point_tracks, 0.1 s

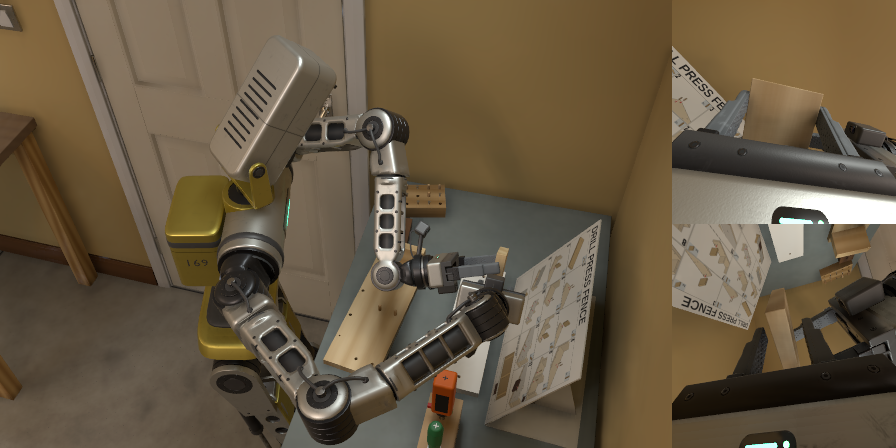R 298 123 1360, 28 -13 95, -94 -21 25, 44. L 301 76 1372, 95 -12 -30, -28 12 -95, 82. Base. Camera 1445, -5 -69 -73
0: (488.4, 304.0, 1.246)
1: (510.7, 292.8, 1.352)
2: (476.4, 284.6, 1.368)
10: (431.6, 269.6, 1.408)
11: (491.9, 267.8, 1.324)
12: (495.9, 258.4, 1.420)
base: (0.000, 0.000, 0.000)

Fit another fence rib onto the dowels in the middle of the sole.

0: (488.2, 303.5, 1.249)
1: (510.5, 292.3, 1.355)
2: (476.3, 284.2, 1.371)
10: (431.6, 269.5, 1.408)
11: (492.1, 267.2, 1.329)
12: (495.8, 258.7, 1.416)
